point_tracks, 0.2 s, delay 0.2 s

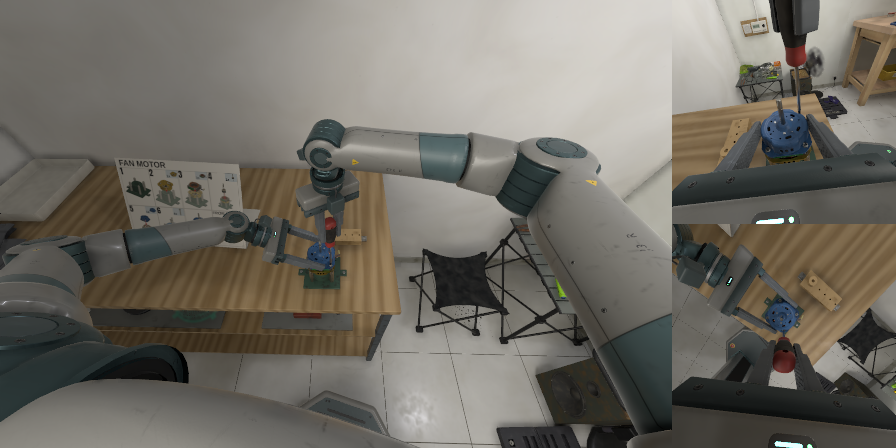R -16 24 663, 0 63 77, 88 -37 30, 31. L -46 89 792, 88 31 35, -2 78 -63, 83. Base. Head 16 51. Camera 1643, 0 -63 -78
0: (327.5, 199.4, 0.571)
1: (319.7, 236.5, 0.656)
2: (337.5, 228.8, 0.671)
10: (282.3, 240.9, 0.750)
11: (318.9, 267.2, 0.760)
12: (320.9, 238.6, 0.824)
base: (0.000, 0.000, 0.000)
head: (0.283, 0.883)

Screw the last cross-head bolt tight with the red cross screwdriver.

0: (327.3, 199.3, 0.570)
1: (328.4, 235.7, 0.656)
2: (328.1, 229.4, 0.669)
10: (282.3, 241.0, 0.750)
11: (319.0, 265.7, 0.763)
12: (320.8, 239.9, 0.821)
head: (0.285, 0.883)
